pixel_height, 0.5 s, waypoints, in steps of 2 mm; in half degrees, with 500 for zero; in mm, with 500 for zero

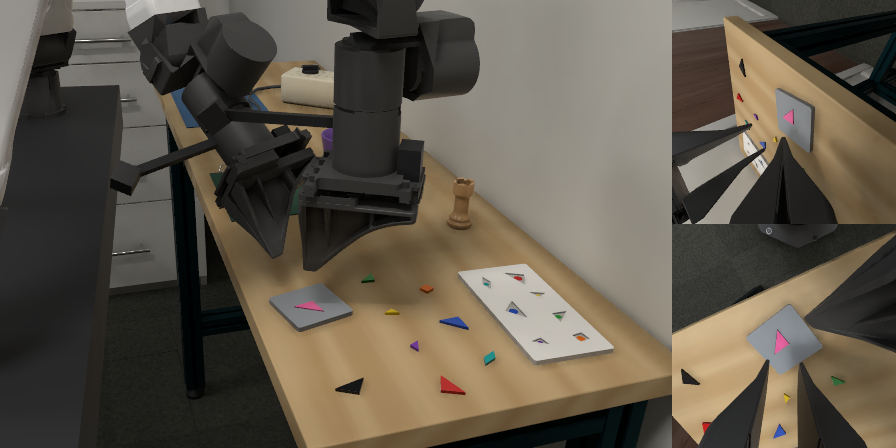R -11 324 612, 1 100 -1, 19 0 98, 25. L -52 335 642, 58 59 -56, -36 81 47, 0. Camera 1185, 1 43 90, 100 -3 0

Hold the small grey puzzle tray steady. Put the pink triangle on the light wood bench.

R313257428500500500501 L273254421496498497501
